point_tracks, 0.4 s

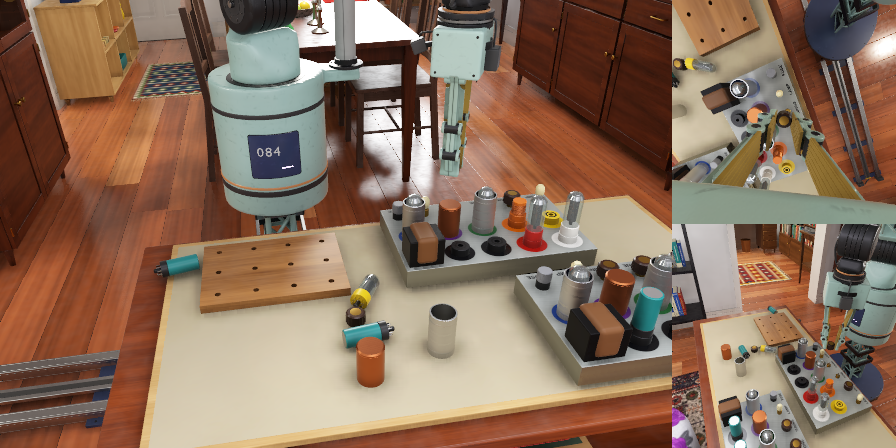R 213 -119 1053, 2 86 50, 36 -47 80, 28. Base. Camera 617, -3 -86 -52
0: (457.3, 94.0, 0.993)
1: (448.6, 163.1, 1.034)
2: (453.9, 153.1, 1.073)
base: (0.000, 0.000, 0.000)

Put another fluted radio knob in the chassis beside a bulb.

0: (457.5, 123.7, 1.026)
1: (450.7, 188.0, 1.073)
2: (454.8, 179.2, 1.103)
